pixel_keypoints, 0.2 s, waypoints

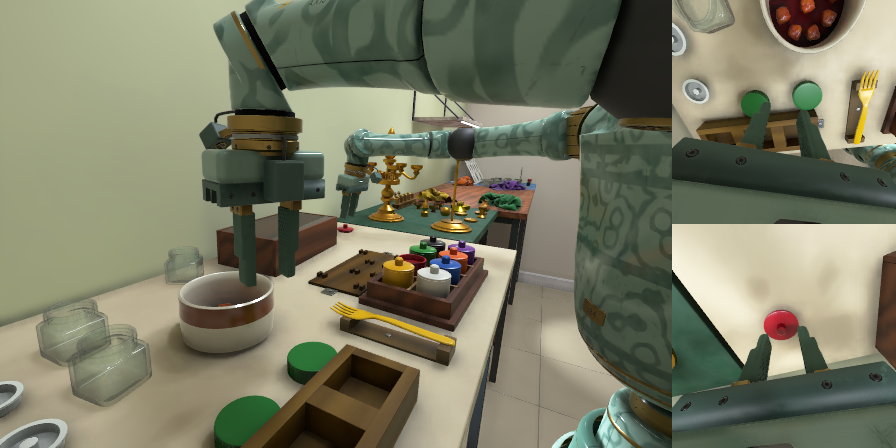R 37 -33 1058, -16 94 30, -56 17 -81, 34. L -71 46 361, -3 97 22, 78 -12 61, 34. Base. Camera 265, 3 -97 -22

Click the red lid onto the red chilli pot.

R516430511514484512504488511 L430390499 B500500500
